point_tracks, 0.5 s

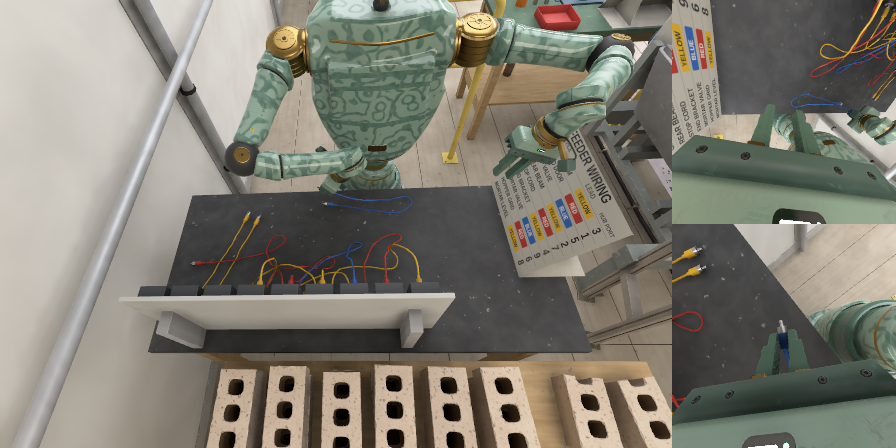R -37 -120 1094, -38 27 89, 44 -79 43, 13. L 415 -129 804, -27 47 84, -96 -18 -21, 26. Base. Camera 969, -7 -51 -86
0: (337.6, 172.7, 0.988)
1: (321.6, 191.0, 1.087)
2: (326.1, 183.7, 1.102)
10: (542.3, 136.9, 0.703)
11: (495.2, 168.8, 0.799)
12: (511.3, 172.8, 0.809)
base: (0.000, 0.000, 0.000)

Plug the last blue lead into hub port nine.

0: (308.4, 174.6, 0.888)
1: (306.8, 186.0, 1.006)
2: (313.2, 184.3, 1.007)
10: (542.2, 136.9, 0.703)
11: (495.1, 168.7, 0.799)
12: (511.2, 172.7, 0.809)
